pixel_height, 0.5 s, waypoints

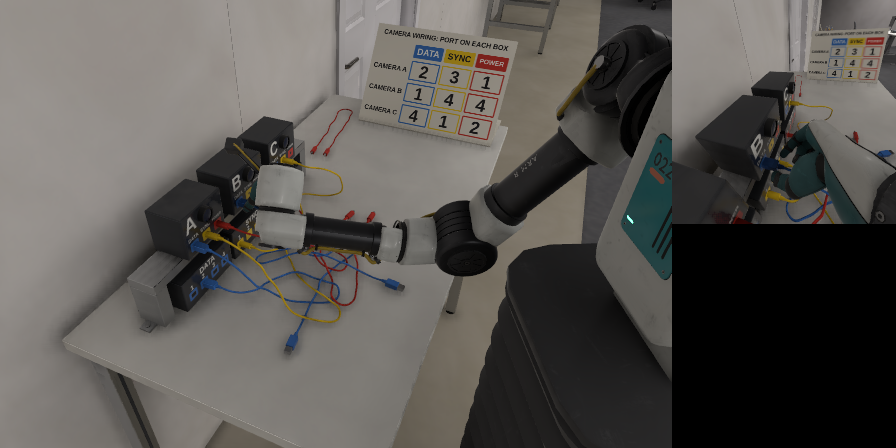R -164 585 818, -57 78 28, 42 -2 91, 11, tips 15 29 124, 15 67 125, 7 44 74, -10 41 66, -21 39 59. Base. Camera 722, 0 62 79, 100 -1 0

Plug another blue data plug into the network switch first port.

R272196165500500500499t500499500i500498500m500500500r500500499l500500500 B500500500
